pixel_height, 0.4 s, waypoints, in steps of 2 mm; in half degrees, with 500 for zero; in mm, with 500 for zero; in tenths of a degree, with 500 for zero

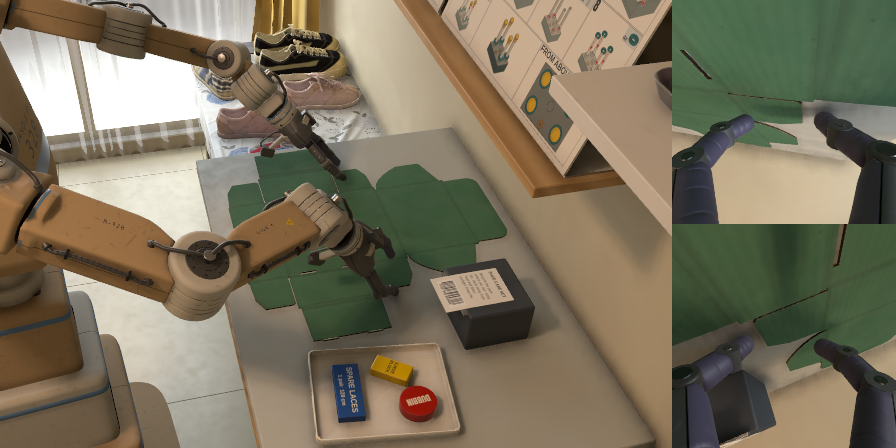R 118 995 1055, 52 78 35, -6 -37 93, 52, tips 0 -35 146, 0 34 147. L 27 1001 1359, 68 73 -5, -15 21 97, 52, tips 0 35 146, 0 -34 147. Base. Camera 1873, 2 65 76, 100 -2 0

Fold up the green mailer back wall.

R386271438499499503501t500499500i500500500 L332168435500501502501t500500501i500500500
